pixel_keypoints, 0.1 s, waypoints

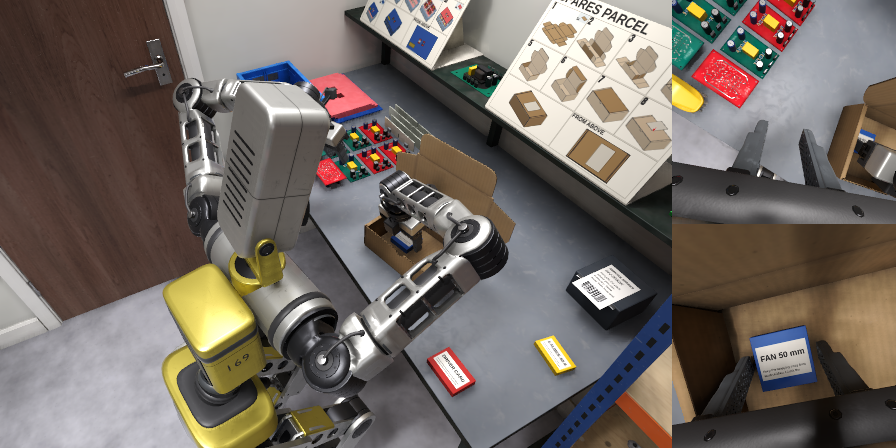R 178 36 1156, 22 55 80, 64 54 -55, 70. L 3 -174 1142, 35 44 83, 75 40 -53, 36. Base. Camera 876, -3 -70 -71

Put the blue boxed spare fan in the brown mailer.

R563479500557506498580534502 L482352500509401500492391500 B500500500
